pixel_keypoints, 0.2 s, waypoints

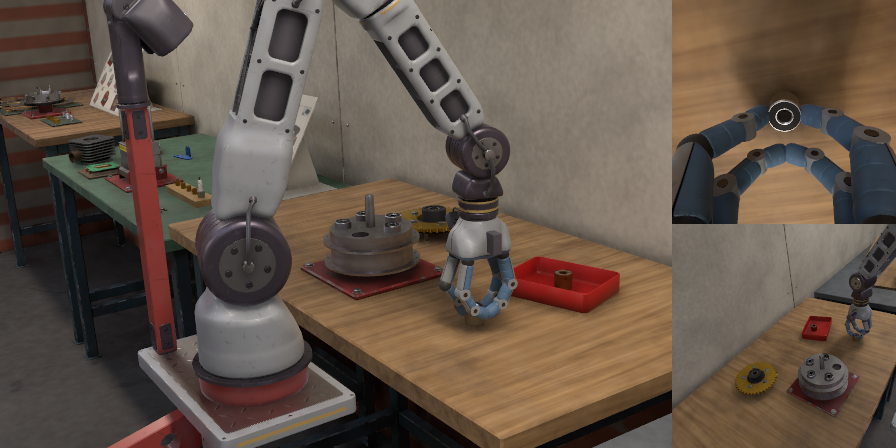R 221 130 1343, 6 96 29, 92 -17 35, 22, tips 19 -18 145, 18 20 145, -18 6 141, -18 -4 140. Camera 1398, -6 -96 -29

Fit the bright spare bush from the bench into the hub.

R632483501626597503641592499t499529484i500459476m500475484r500525484
